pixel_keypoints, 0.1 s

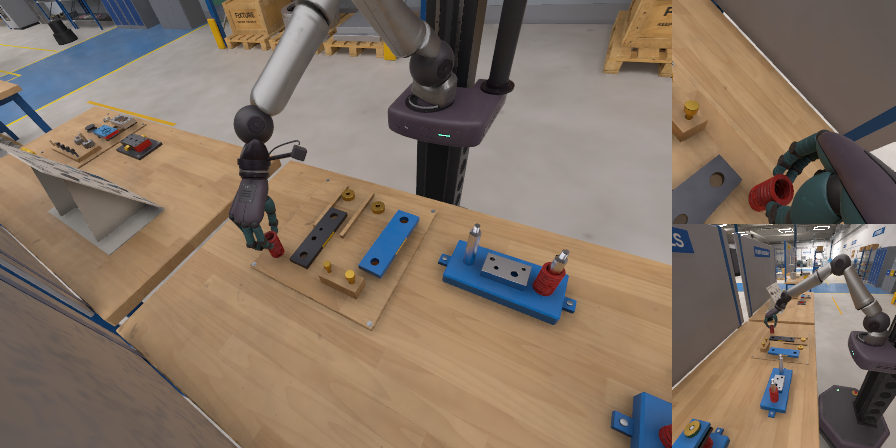R -147 29 693, 17 66 73, -31 74 -59, 25, tips 15 26 124, 24 66 125, 6 66 125, -10 40 62, -21 40 56. Base. Camera 575, -17 -66 -73

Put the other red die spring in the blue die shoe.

R428440436451496437444512451t503529490i498486496m500486495r500500498l500500499 B500500500
